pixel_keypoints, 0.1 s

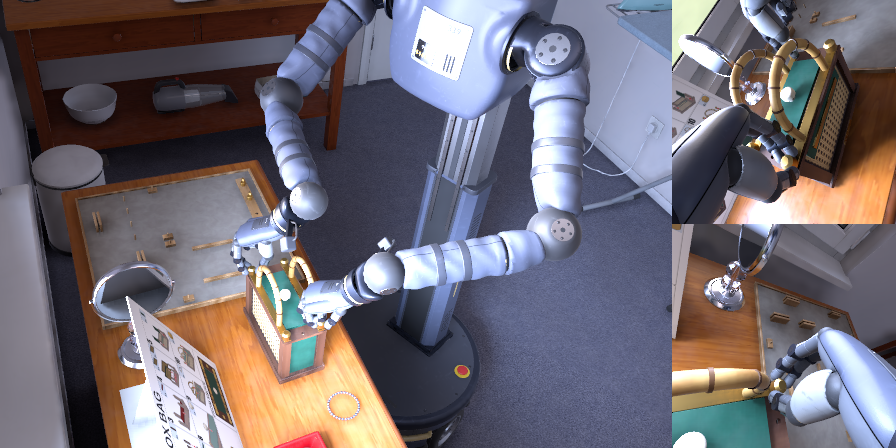R -175 92 1459, -9 74 67, -98 -17 5, 10, tips 15 34 124, 24 59 125, 5 58 125, -10 43 56, -22 42 51. L -28 191 1370, -9 74 67, 94 28 -18, 9, tips 16 -34 124, 24 -58 125, 7 -59 125, -10 -43 56, -22 -42 51. Base. Camera 1202, 9 -74 -67

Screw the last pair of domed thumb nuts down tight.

R417501500421565500411562499t500501500i500499500m500499500r500500501l501499501 L490581500490645500480641499t500499500i500501500m500501500r500500500l501501501 B500500500
